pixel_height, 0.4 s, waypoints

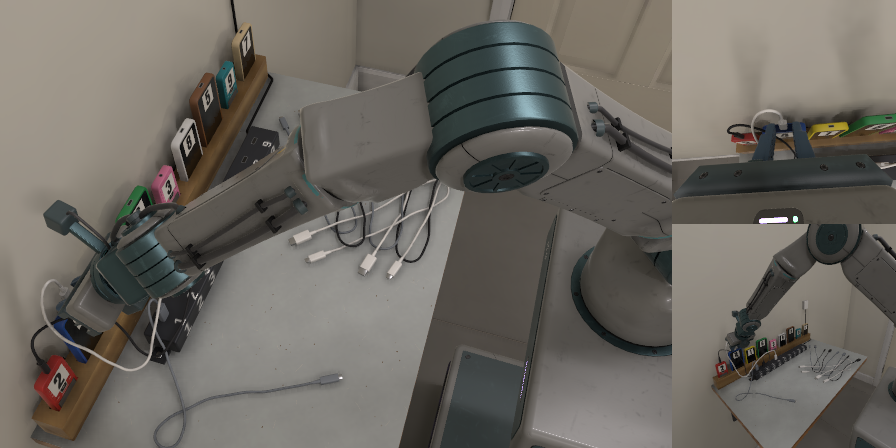R -315 723 414, -66 73 20, 30 1 95, 24. Base. Camera 891, 0 81 58, 100 1 0

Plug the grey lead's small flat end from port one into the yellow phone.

R152294206500498490502 B500500500
